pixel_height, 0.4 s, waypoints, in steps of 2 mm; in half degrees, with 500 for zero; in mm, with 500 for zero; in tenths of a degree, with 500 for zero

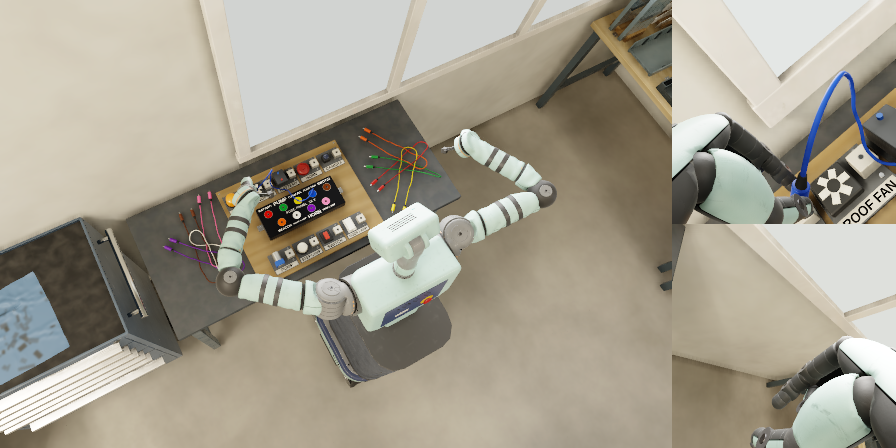R 602 1633 901, 25 97 -5, 20 0 98, 11, tips 13 23 104, 13 55 105, 5 37 63. L -176 1720 734, 20 98 7, 41 -2 -91, 1, tips 13 -29 104, 13 -48 105, 6 -37 53. Base. Camera 2694, 7 94 33, 100 -7 0

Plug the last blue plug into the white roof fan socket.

R463146531500500500499t500500500i500500500m500500500 L262176480525495448499t502478491i504522489m500500501 B500500500
